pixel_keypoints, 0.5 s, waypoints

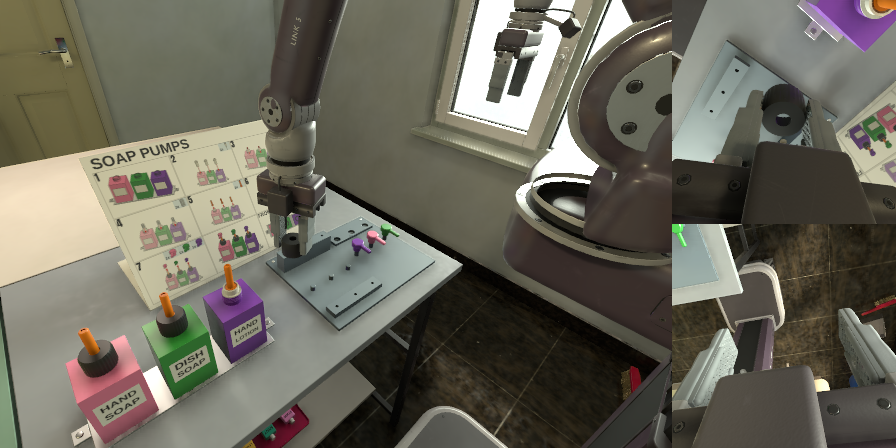R 372 -288 748, -4 83 56, 73 -35 58, 94. L -73 29 575, -5 83 55, -93 -24 28, 38. Base. Camera 519, 5 -83 -55

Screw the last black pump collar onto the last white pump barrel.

R686210500655309500678299500 L396417375389533350421517430 B500500500
